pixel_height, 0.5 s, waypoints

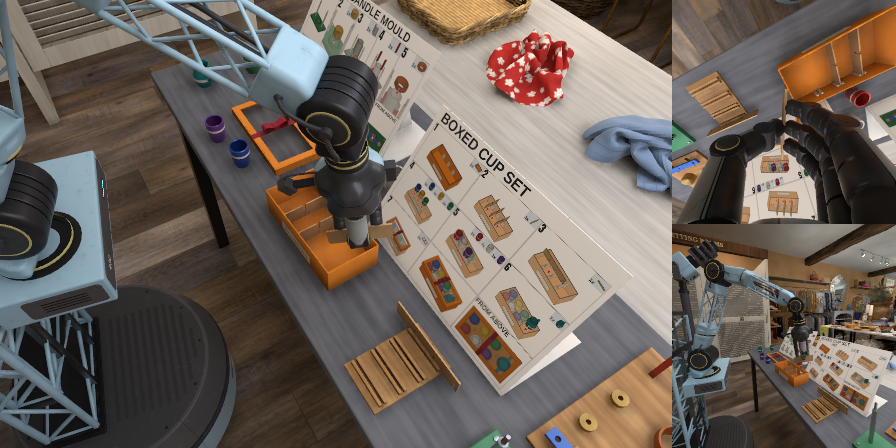R 35 661 500, 12 99 10, -6 -9 99, 0, tips 0 -11 175, 30 9 178, 0 9 177, -30 9 177. Base. Camera 863, 0 80 61, 100 0 0

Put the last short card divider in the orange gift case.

R334211143499443514500t500526485i500484493m500487494r500485493 B500500500
